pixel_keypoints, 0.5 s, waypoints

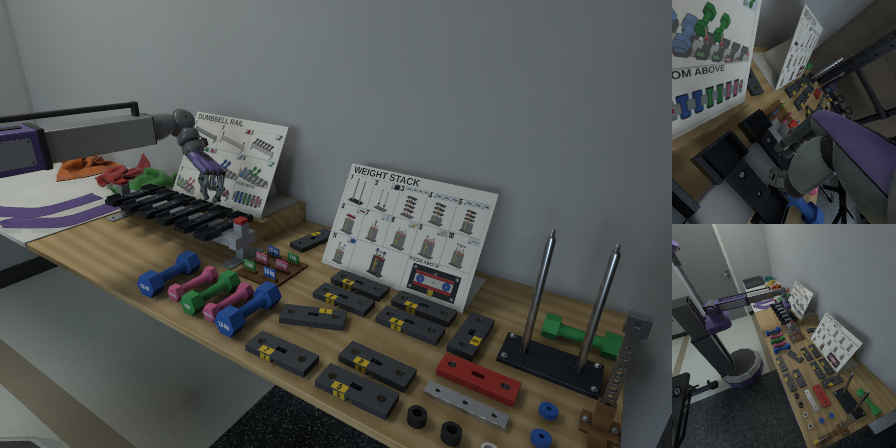R -367 -81 1298, -11 97 23, 91 19 -38, 21, tips 15 28 122, 24 65 123, 6 65 123, -8 31 79, -18 32 70. Base. Camera 630, 2 -91 -41

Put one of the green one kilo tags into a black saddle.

R392392474389453483400453498t500502500i500499499m500499499r500500499l500501500 B500500500
